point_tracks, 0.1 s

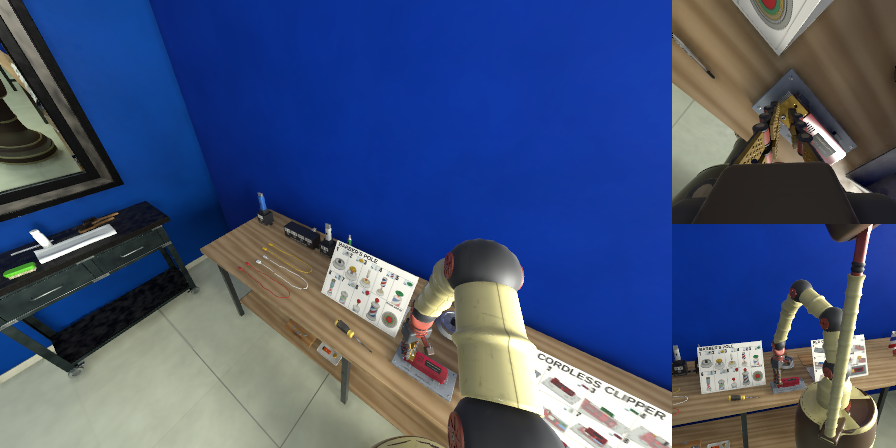R 289 505 909, 0 81 58, 97 -14 20, 14. Base. Camera 1014, 0 -81 -59
0: (413.6, 333.8, 0.839)
1: (403.6, 350.8, 0.906)
2: (411.2, 348.7, 0.913)
base: (0.000, 0.000, 0.000)

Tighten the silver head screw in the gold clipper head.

0: (412.9, 334.2, 0.838)
1: (404.6, 353.2, 0.899)
2: (409.2, 347.1, 0.917)
